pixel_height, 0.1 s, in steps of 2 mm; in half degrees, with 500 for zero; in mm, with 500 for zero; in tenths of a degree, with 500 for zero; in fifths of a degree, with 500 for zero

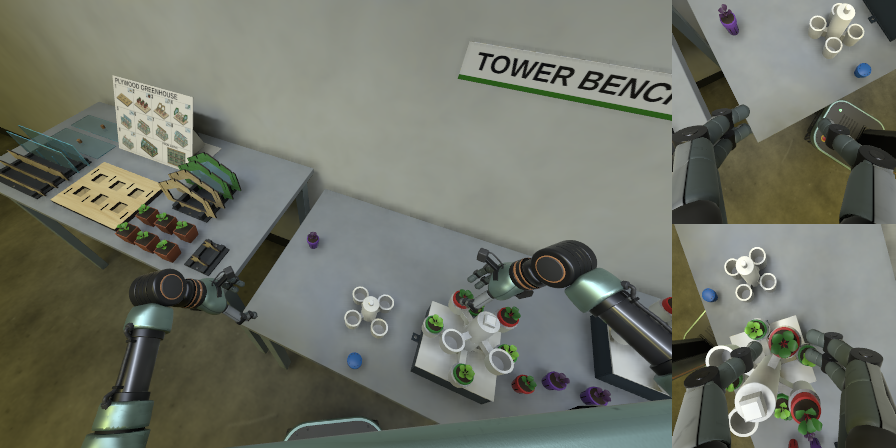R 325 653 303, -26 94 22, 64 0 77, 48, tips 0 -33 146, 12 32 147, -12 32 147. L -235 706 304, 41 87 29, 57 0 -82, 76, tips 0 47 145, 12 -45 147, -12 -46 147. Base. Head -5 52. Camera 1634, 0 79 61, 100 0 0

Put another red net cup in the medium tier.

R481282516496499497526t500486500i500513499m500513500 L243299464500500500501t500500500i500500500m500500500 B500500500
